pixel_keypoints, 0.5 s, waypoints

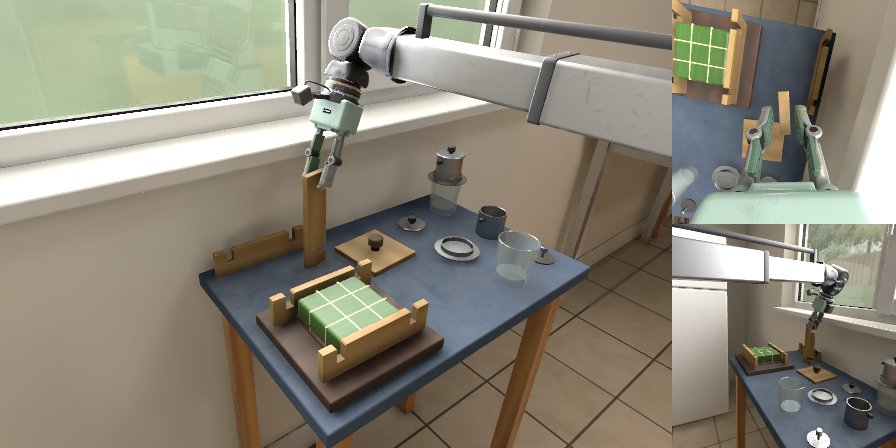R -31 -86 795, -29 94 17, -76 -33 57, 28. Base. Camera 492, 2 -88 -48

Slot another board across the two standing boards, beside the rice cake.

R456358411486448495466436496 B500500500
